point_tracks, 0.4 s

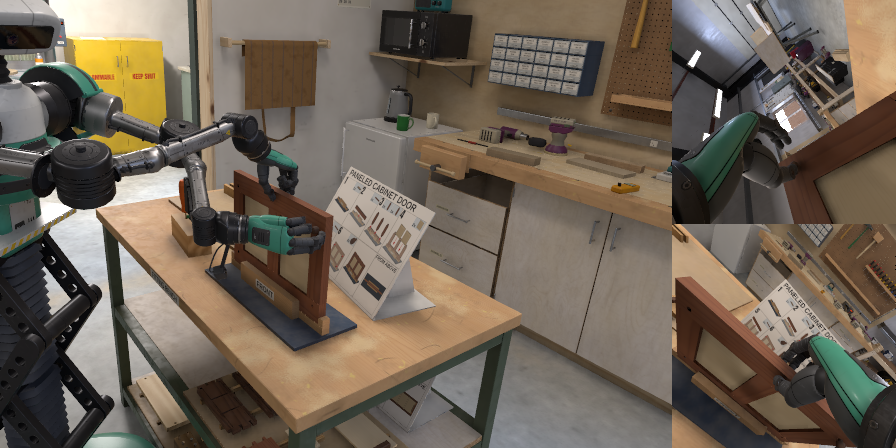R -142 -66 1294, 1 91 42, 67 -32 67, 13, tips 20 40 121, 22 69 124, 3 67 123, -10 40 66, -21 39 60. L -49 24 1146, 77 -15 61, -63 -32 71, 31, tips 14 -22 125, 24 -68 126, 6 -68 126, -10 -40 66, -21 -39 59. Base. Camera 700, 6 -93 -37
0: (272.6, 146.7, 1.243)
1: (270.2, 197.4, 1.283)
2: (280.5, 193.5, 1.305)
3: (0.020, 0.040, 0.121)
4: (0.022, 0.069, 0.124)
5: (0.003, 0.067, 0.123)
6: (-0.010, 0.040, 0.066)
7: (-0.021, 0.039, 0.060)
10: (262.9, 244.2, 1.073)
11: (304.6, 230.2, 1.164)
12: (318.9, 238.3, 1.128)
13: (0.014, -0.022, 0.125)
14: (0.024, -0.068, 0.126)
15: (0.006, -0.068, 0.126)
16: (-0.010, -0.040, 0.066)
17: (-0.021, -0.039, 0.059)
base: (0.000, 0.000, 0.000)

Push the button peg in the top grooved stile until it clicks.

0: (272.2, 146.6, 1.243)
1: (271.7, 196.5, 1.287)
2: (277.9, 194.1, 1.301)
3: (0.022, 0.071, 0.102)
4: (0.021, 0.050, 0.118)
5: (0.004, 0.051, 0.116)
7: (-0.021, 0.039, 0.059)
10: (271.2, 241.9, 1.085)
11: (313.8, 229.2, 1.171)
12: (324.1, 234.9, 1.146)
13: (0.015, -0.029, 0.124)
15: (0.006, -0.069, 0.126)
